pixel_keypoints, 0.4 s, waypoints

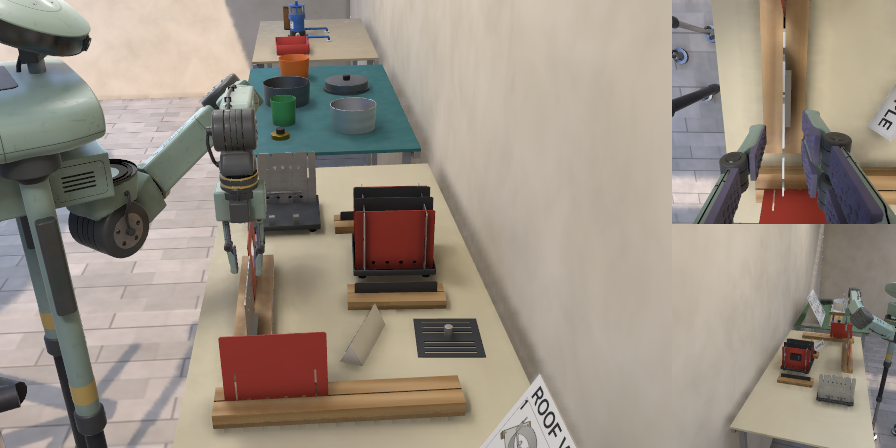R -160 67 1268, 2 89 45, 100 -5 5, 30. Base. Camera 805, -2 -90 -45

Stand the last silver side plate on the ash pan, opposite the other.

R407511523401600522423598522
